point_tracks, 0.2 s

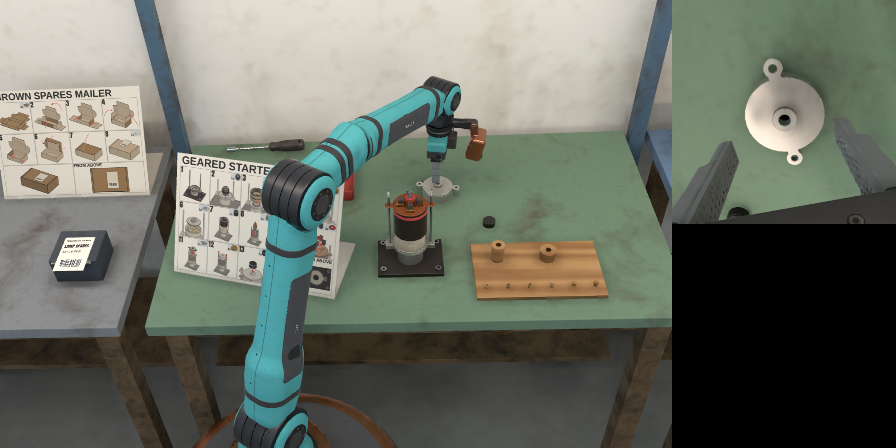R 267 -147 2038, 7 73 68, 22 -68 70, 76. Base. Camera 1391, -7 -73 -68
0: (438.1, 129.9, 1.956)
1: (434.7, 178.7, 2.004)
2: (439.2, 155.8, 2.072)
base: (0.000, 0.000, 0.000)

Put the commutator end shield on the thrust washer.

0: (438.1, 132.8, 1.962)
1: (434.2, 184.4, 2.002)
2: (439.8, 155.6, 2.086)
